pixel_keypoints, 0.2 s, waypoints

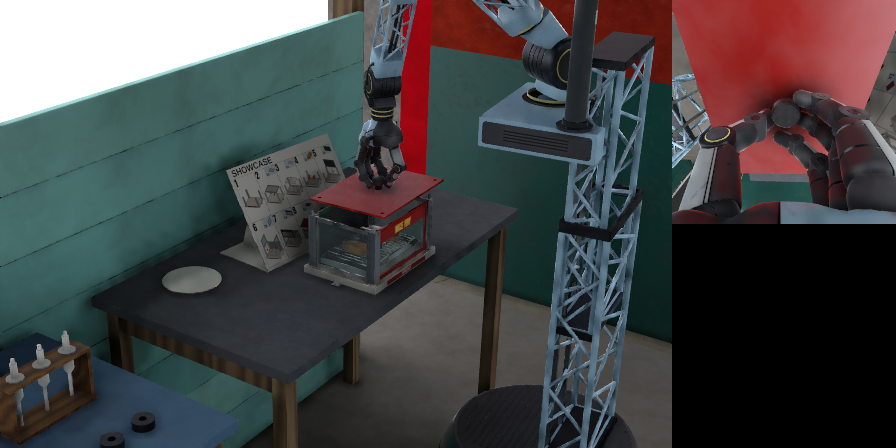R 126 -125 2852, 1 91 41, -81 -24 54, 23, tips 0 -22 175, 30 20 178, 0 24 178, -30 -4 173. Base. Camera 1275, 0 -92 -40

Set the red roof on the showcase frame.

R539378494542442495534439492t500521491i500483494m500485495r500500500 B500500500
